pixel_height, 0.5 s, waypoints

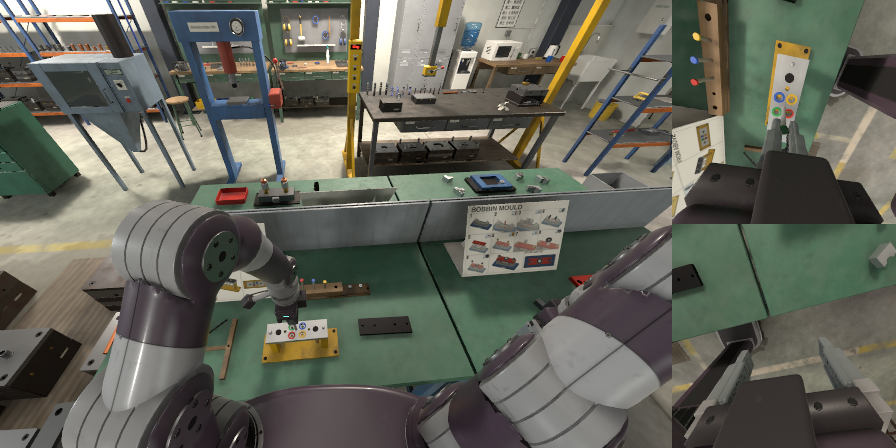R 493 602 224, 0 100 0, 100 0 2, 94. L -120 645 302, 0 100 1, 9 1 -100, 12. Base. Camera 860, 0 69 72, 100 0 0

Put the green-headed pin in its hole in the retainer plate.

R540339258500500500500 L287313212500500500488 B500500500
